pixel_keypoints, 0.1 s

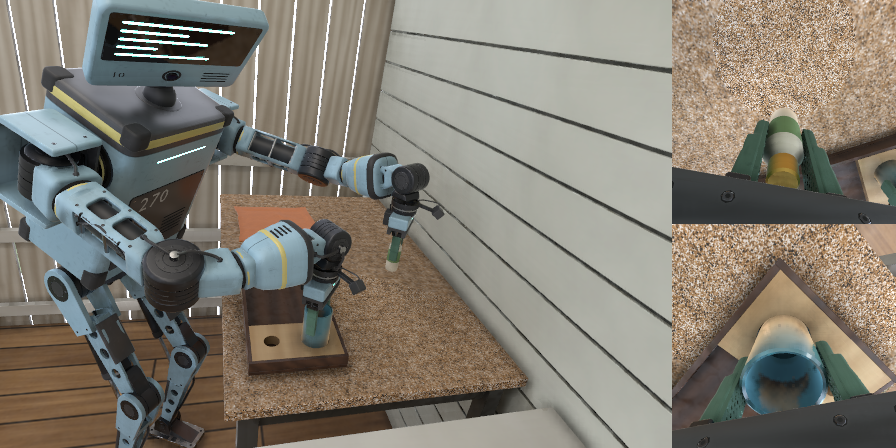R -42 220 963, -14 90 42, -34 35 -87, 63. L 156 76 1118, -12 90 43, -35 37 -86, 32. Base. Camera 699, 13 -90 -43

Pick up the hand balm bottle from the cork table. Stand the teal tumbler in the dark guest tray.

R486583506486636501473663511 L566480500555547503560536497 B500500500
